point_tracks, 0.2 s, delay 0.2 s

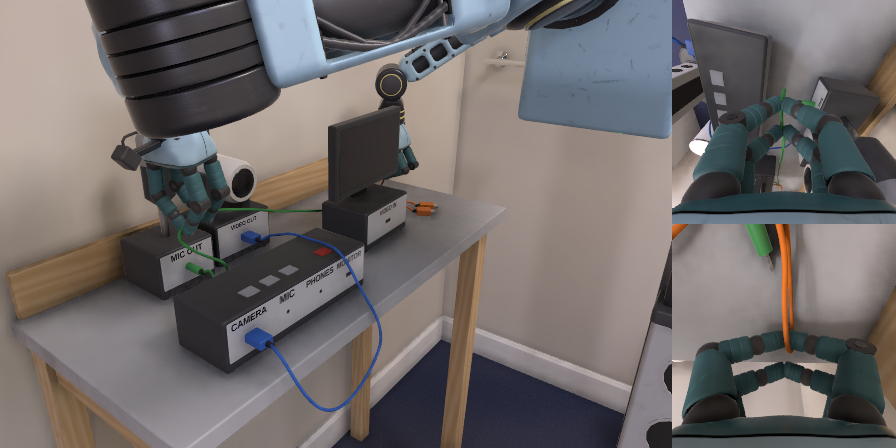R 122 -99 1229, 3 90 44, -81 -24 54, 0, tips 18 -4 108, 19 5 108, -19 5 108, -19 -4 107. L -182 -8 694, 5 87 48, -88 -19 43, 0, tips 18 2 131, 19 -7 132, -19 -7 131, -19 5 132. Base. Camera 417, 0 -92 -40
0: (389.5, 127.6, 1.176)
1: (392.6, 180.1, 1.223)
2: (385.0, 178.4, 1.234)
3: (0.018, -0.004, 0.108)
4: (0.019, 0.005, 0.108)
5: (-0.019, 0.005, 0.108)
6: (-0.019, -0.004, 0.107)
10: (174.3, 126.7, 0.636)
11: (186.6, 215.2, 0.698)
12: (198.6, 218.1, 0.690)
13: (0.018, 0.002, 0.131)
14: (0.019, -0.007, 0.132)
15: (-0.019, -0.007, 0.131)
16: (-0.019, 0.005, 0.132)
base: (0.000, 0.000, 0.000)

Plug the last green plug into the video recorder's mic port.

0: (389.6, 127.6, 1.176)
1: (392.8, 180.1, 1.223)
2: (385.0, 178.4, 1.234)
3: (0.018, 0.008, 0.097)
4: (0.019, -0.013, 0.091)
5: (-0.019, -0.012, 0.091)
6: (-0.019, 0.013, 0.091)
10: (173.0, 126.9, 0.635)
11: (185.3, 215.6, 0.697)
12: (197.4, 218.4, 0.689)
13: (0.018, -0.026, 0.112)
14: (0.019, 0.034, 0.098)
15: (-0.019, 0.033, 0.099)
16: (-0.019, -0.035, 0.097)
